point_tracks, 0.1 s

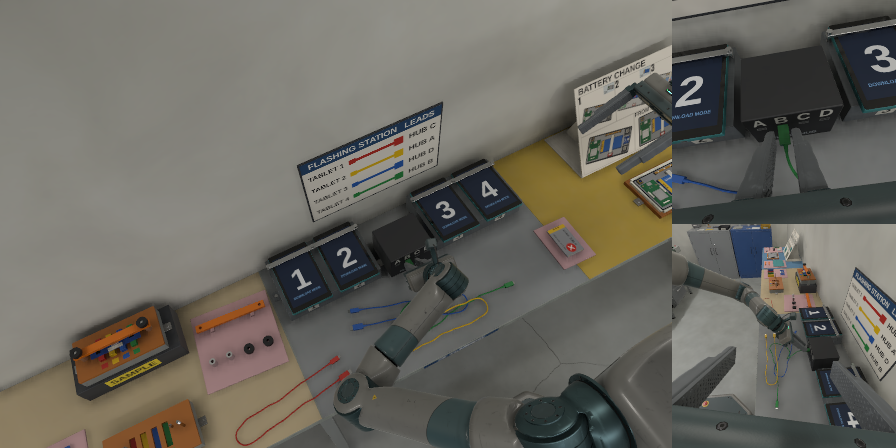R 572 -166 1074, -72 59 37, -25 -72 65, 128. L 220 116 1429, -17 -7 98, 91 -40 13, 22. Base. Camera 2179, -11 -53 -84
0: (656.1, 108.1, 1.029)
1: (624.0, 168.1, 1.026)
2: (582.6, 125.1, 1.121)
10: (427.2, 270.5, 1.311)
11: (418.8, 260.8, 1.432)
12: (405.8, 266.9, 1.426)
base: (0.000, 0.000, 0.000)

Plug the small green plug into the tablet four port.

0: (656.5, 108.2, 1.029)
1: (624.3, 168.3, 1.025)
2: (582.9, 125.2, 1.121)
10: (430.4, 274.1, 1.281)
11: (426.5, 263.4, 1.401)
12: (412.1, 267.4, 1.399)
